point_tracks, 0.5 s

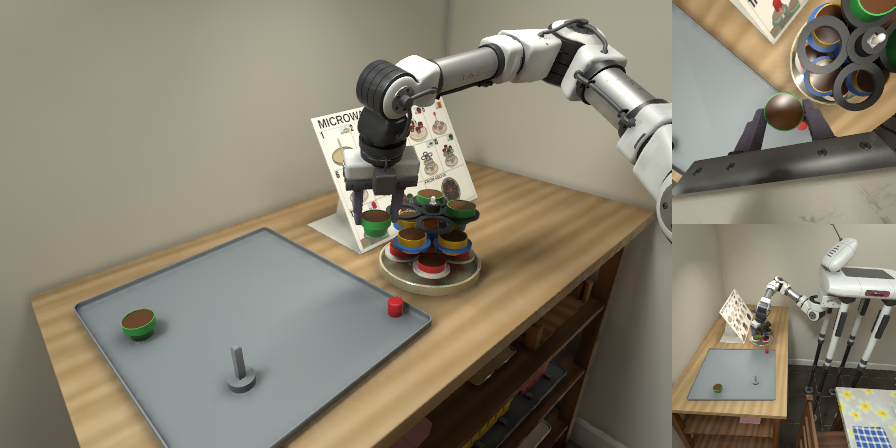R 68 -15 740, 0 74 67, 99 -7 8, 51. Base. Camera 482, -4 -89 -46
0: (380.3, 154.1, 0.660)
1: (354.5, 215.5, 0.738)
2: (395.7, 212.8, 0.743)
base: (0.000, 0.000, 0.000)

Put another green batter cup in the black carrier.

0: (442.4, 132.0, 0.661)
1: (412.2, 195.5, 0.740)
2: (451.1, 193.1, 0.744)
